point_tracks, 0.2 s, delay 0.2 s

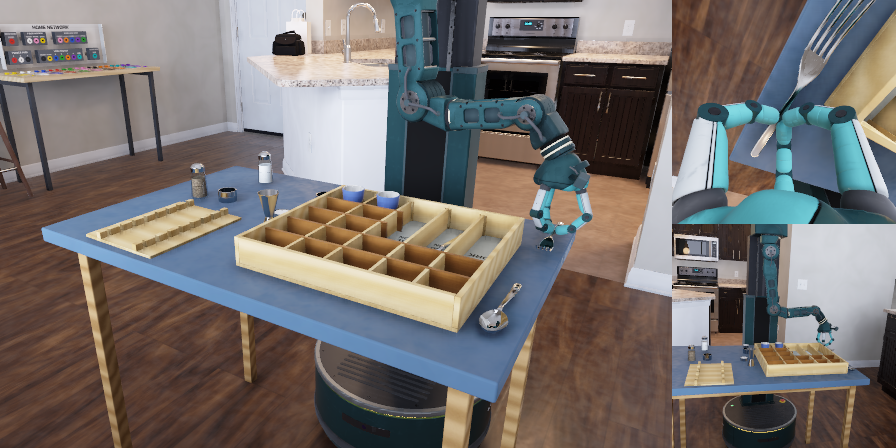R 429 18 1042, -8 97 23, -85 -19 49, 4, tips 0 -15 136, 6 4 137, -8 4 137. Base. Camera 415, 1 -93 -36
0: (560.6, 172.6, 1.015)
1: (556.1, 233.4, 1.036)
2: (543.2, 231.0, 1.048)
3: (0.000, -0.015, 0.136)
4: (0.006, 0.004, 0.137)
5: (-0.008, 0.004, 0.137)
base: (0.000, 0.000, 0.000)

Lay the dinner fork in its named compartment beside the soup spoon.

0: (561.3, 168.3, 1.011)
1: (555.5, 229.2, 1.033)
2: (544.9, 227.2, 1.043)
3: (0.000, -0.010, 0.133)
4: (0.000, 0.000, 0.132)
5: (-0.001, 0.001, 0.132)
